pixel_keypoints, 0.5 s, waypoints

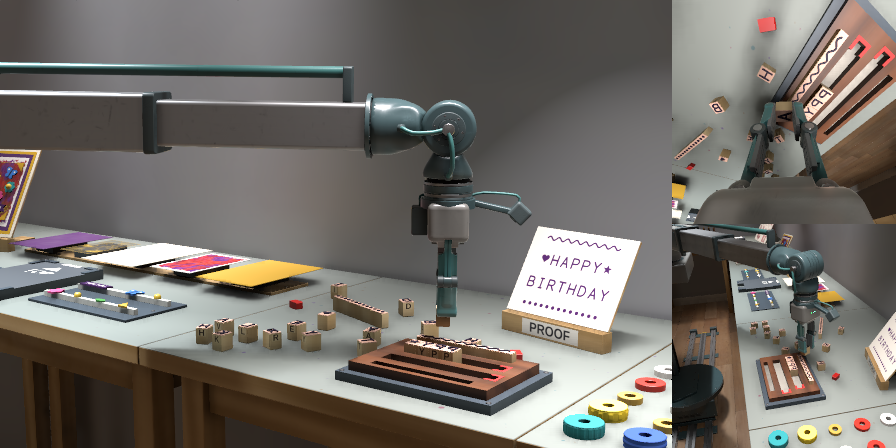R 145 102 1299, 0 99 16, -8 16 -98, 21. Base. Camera 381, 0 -99 -15

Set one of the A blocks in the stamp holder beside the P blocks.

R633511441638650436625657447
